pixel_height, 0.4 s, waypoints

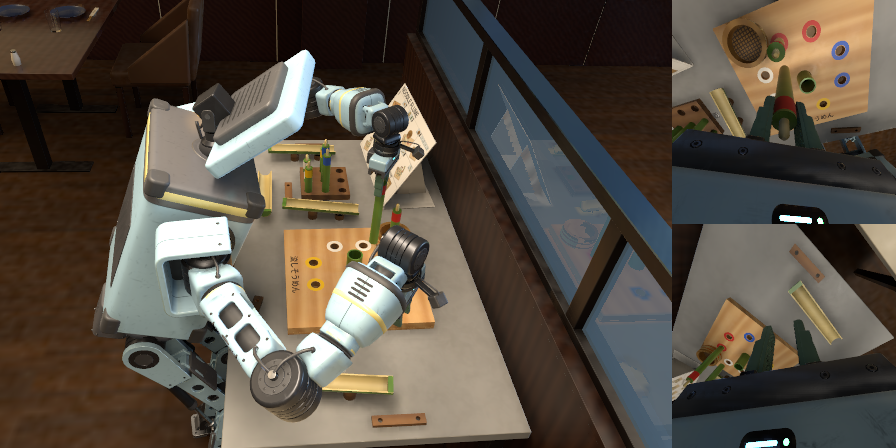R 179 872 762, 12 98 14, -51 18 -84, 26. L 169 900 1231, -1 100 -1, -43 -1 -90, 25. Base. Camera 1193, 3 64 77, 100 -5 0

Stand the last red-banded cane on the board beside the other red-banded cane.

R400313320500500500500 L402217263500500500475 B500500500
